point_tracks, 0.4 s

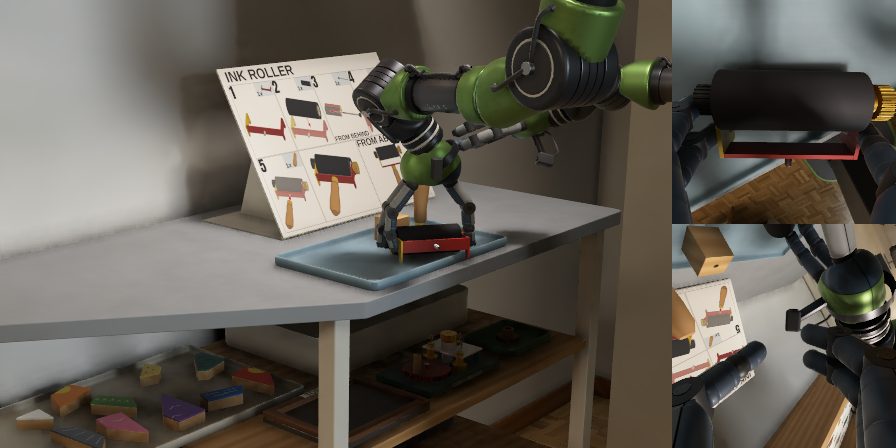R 196 -129 1744, -93 32 -17, 12 -17 -98, 28, tips 0 -23 146, 12 21 146, -12 22 147. L 138 21 1688, -1 95 30, 99 -4 17, 110, tips 0 66 147, 12 -68 147, -12 -54 147. Base. Camera 473, 1 -97 -25
0: (530.4, 116.5, 1.765)
1: (457.5, 143.8, 1.767)
2: (464.5, 136.3, 1.721)
3: (0.000, -0.023, 0.146)
4: (0.012, 0.021, 0.146)
5: (-0.012, 0.022, 0.147)
10: (429.8, 159.7, 1.652)
11: (468.2, 235.2, 1.699)
12: (384.8, 238.8, 1.677)
13: (0.000, 0.066, 0.147)
14: (0.012, -0.068, 0.147)
15: (-0.012, -0.054, 0.147)
base: (0.000, 0.000, 0.000)

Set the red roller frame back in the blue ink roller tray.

0: (530.6, 116.5, 1.764)
1: (457.6, 143.8, 1.767)
2: (464.7, 136.3, 1.720)
3: (0.000, -0.024, 0.145)
4: (0.012, 0.022, 0.146)
10: (429.6, 157.4, 1.651)
11: (463.3, 233.1, 1.697)
12: (389.4, 236.3, 1.678)
13: (0.000, 0.041, 0.150)
14: (0.012, -0.046, 0.151)
15: (-0.012, -0.032, 0.147)
